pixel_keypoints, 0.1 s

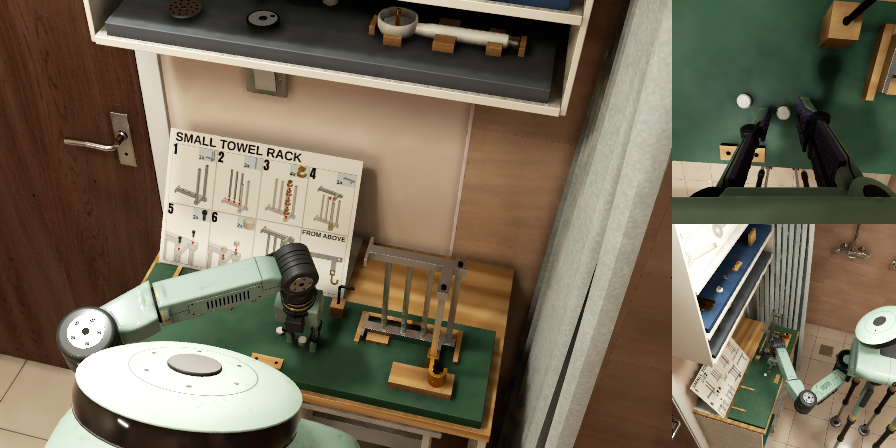R -66 223 1682, 2 59 81, 98 14 -12, 34. Base. Camera 1375, 1 -72 -69

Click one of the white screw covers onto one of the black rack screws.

R463620500458665499473668501 B500500500
